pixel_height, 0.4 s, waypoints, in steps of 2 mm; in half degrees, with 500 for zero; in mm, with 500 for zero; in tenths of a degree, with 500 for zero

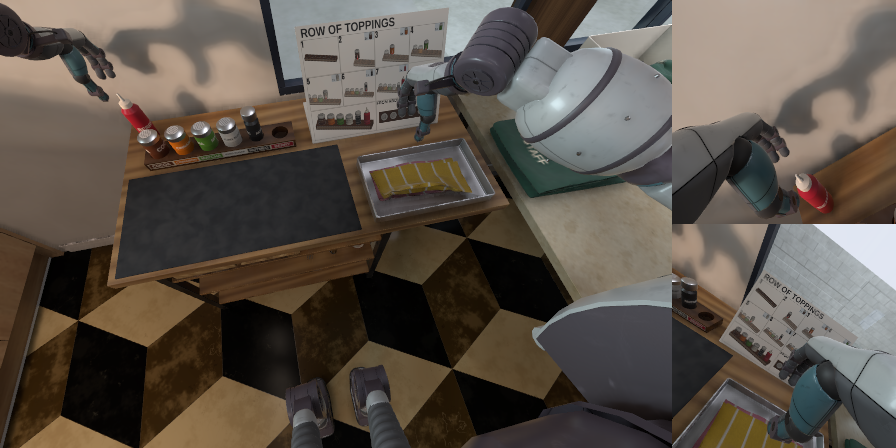R 183 464 500, 1 100 0, -22 0 98, 63, tips 22 16 154, 34 100 155, 10 100 155. L -601 463 634, -2 100 9, 23 9 -97, 58, tips 21 -19 153, 33 -97 155, 9 -97 154. Base. Camera 1421, 0 90 44, 100 0 0

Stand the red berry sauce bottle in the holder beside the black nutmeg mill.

R413120478500500500501t500500500i500500500 L120098452t500500500i500500500m500501500
